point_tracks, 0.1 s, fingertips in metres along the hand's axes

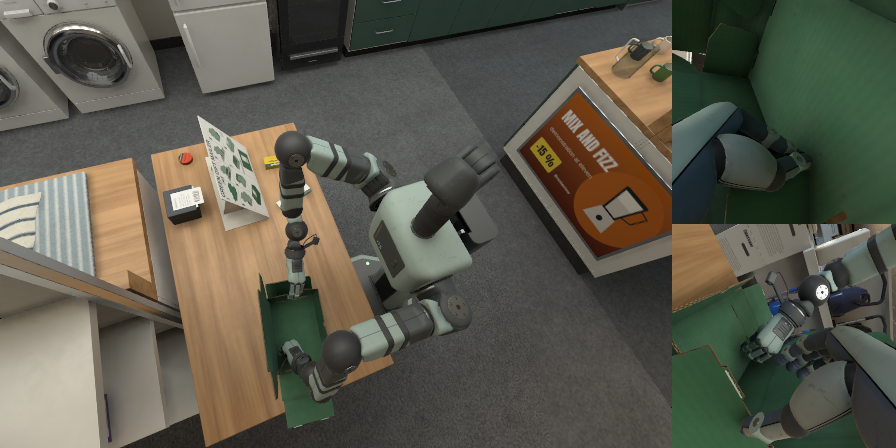R -143 207 1036, -35 66 67, 31 75 -58, 57, tips 13 2 105, 18 69 106, 3 75 105, -11 76 102. L -164 451 1078, -39 55 74, 40 82 -40, 0, tips 21 -33 104, 18 -42 105, 5 -36 101, -10 -38 100. Base. Camera 1197, 9 -41 -91
0: (302.1, 264.8, 0.956)
1: (289.6, 275.4, 1.059)
2: (294.8, 295.6, 1.014)
3 thumb: (0.013, 0.002, 0.105)
4 index: (0.018, 0.069, 0.106)
5 middle: (0.003, 0.075, 0.105)
6 ring: (-0.011, 0.076, 0.102)
10: (298.3, 344.2, 0.989)
11: (288.7, 356.1, 1.074)
12: (286.7, 350.4, 1.082)
13 thumb: (0.021, -0.033, 0.104)
14 index: (0.018, -0.042, 0.105)
15 middle: (0.005, -0.036, 0.101)
16 ring: (-0.010, -0.038, 0.100)
base: (0.000, 0.000, 0.000)

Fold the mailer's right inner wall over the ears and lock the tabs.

0: (315.3, 269.6, 0.941)
1: (302.9, 276.9, 1.051)
2: (308.6, 298.9, 1.007)
4 index: (0.017, 0.076, 0.105)
10: (298.3, 344.4, 0.991)
11: (288.7, 356.1, 1.076)
12: (286.8, 350.4, 1.084)
13 thumb: (0.016, -0.063, 0.088)
14 index: (0.015, -0.017, 0.091)
15 middle: (0.004, -0.035, 0.101)
